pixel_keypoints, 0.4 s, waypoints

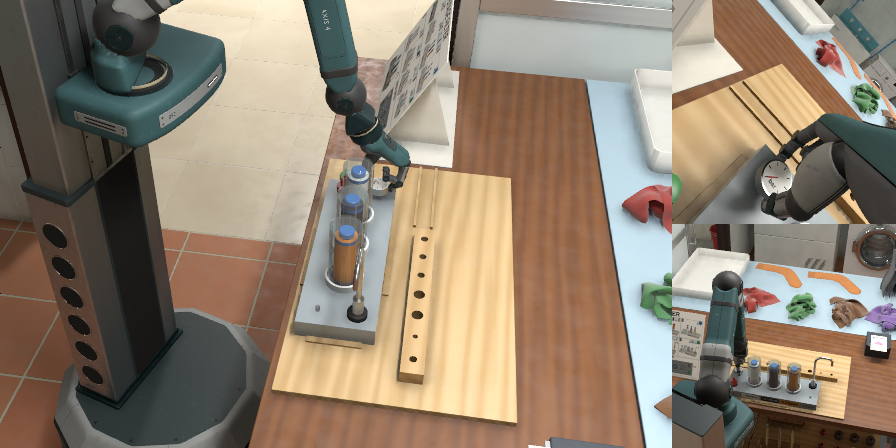R 92 -76 1639, -18 73 65, 98 16 9, 23, tips 11 18 125, 22 66 125, 7 45 69. Base. Camera 1096, 3 -75 -66

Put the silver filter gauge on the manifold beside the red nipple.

R558372499532440499555446500t507496499i493504500m500500499 B500500500
